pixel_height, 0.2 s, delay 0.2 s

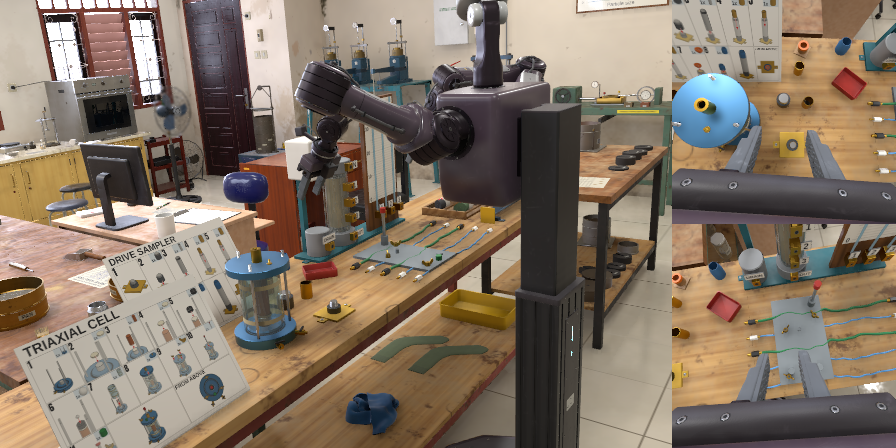R 222 383 1982, -37 87 33, 67 0 75, 32. L -103 383 1618, -38 87 33, 66 0 75, 50. Base. Camera 759, -2 28 96, 100 8 0

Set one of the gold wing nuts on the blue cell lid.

R412157377500500500500 L308191376500500500500 B512471524
